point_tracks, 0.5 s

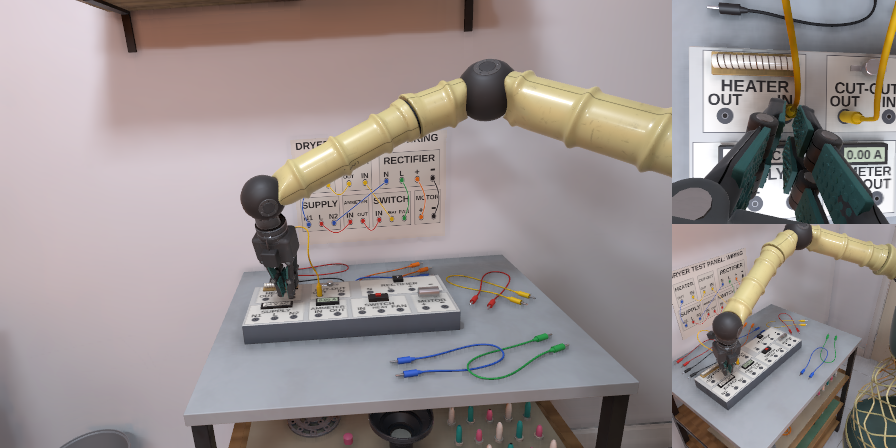R -108 133 967, 13 80 59, 97 2 -24, 10. Camera 499, -6 -95 -30
0: (274.9, 241.3, 0.896)
1: (280.1, 282.6, 0.971)
2: (293.0, 283.3, 0.963)

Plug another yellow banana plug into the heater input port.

0: (279.9, 230.5, 0.924)
1: (281.1, 281.1, 0.965)
2: (289.7, 281.6, 0.960)
